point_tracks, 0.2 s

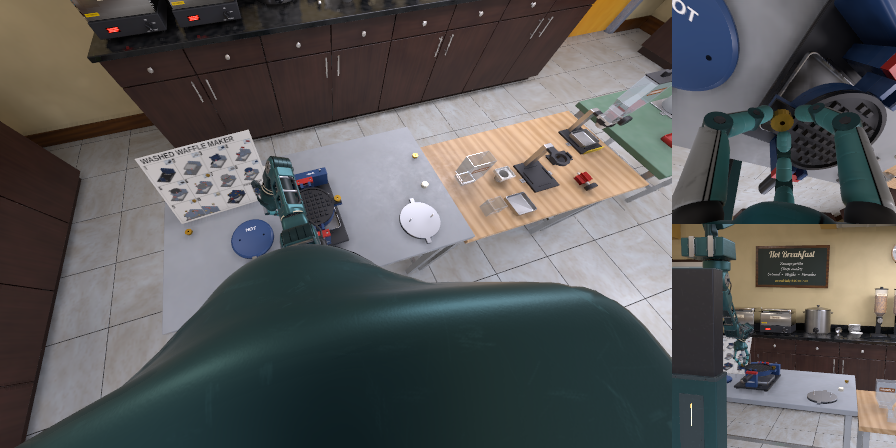R -200 -52 877, 15 37 92, 91 -41 2, 31, tips 0 -24 152, 21 12 152, -20 11 151. Base. Camera 905, 0 -43 -90
0: (271.4, 195.0, 0.767)
1: (278.0, 212.4, 0.876)
2: (289.9, 207.1, 0.877)
3: (0.000, -0.024, 0.152)
4: (0.021, 0.012, 0.152)
5: (-0.020, 0.011, 0.151)
base: (0.000, 0.000, 0.000)

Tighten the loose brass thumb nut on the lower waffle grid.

0: (270.5, 195.8, 0.766)
1: (279.2, 215.2, 0.872)
2: (288.2, 204.7, 0.881)
4: (0.023, 0.013, 0.153)
5: (-0.022, 0.012, 0.152)
